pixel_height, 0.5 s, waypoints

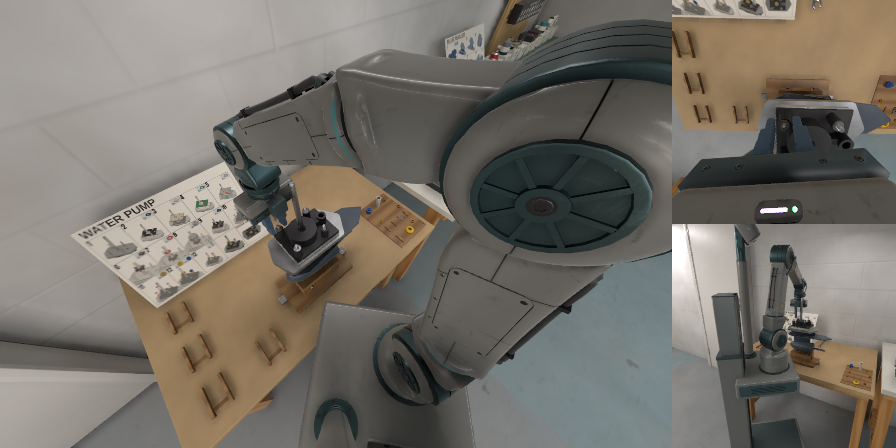R -139 431 300, 0 100 0, 66 0 75, 24. Base. Head 9 55. Camera 740, 0 82 58, 100 0 0

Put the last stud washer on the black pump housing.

R274213339500501500500 B500500500
